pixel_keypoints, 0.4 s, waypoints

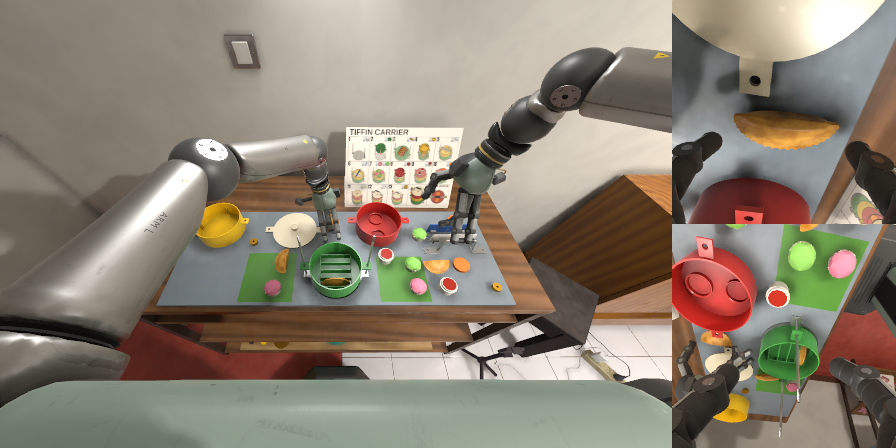R 244 -41 559, -38 60 71, 24 80 -54, 69, tips 0 -44 145, 23 102 129, 0 43 147, -23 102 129. L -17 -23 835, 20 61 77, -6 -77 63, 96, tips 0 58 145, 23 -102 129, 0 -56 147, -23 -101 131. Base. Head 0 52. Camera 699, 0 -61 -79

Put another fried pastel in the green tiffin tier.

R637418500588452503608498496t500500500i500500500m500500500r500500500 L486463526494477526495516520t500500500i500501501m500500500r500498498 B500500500 E501500
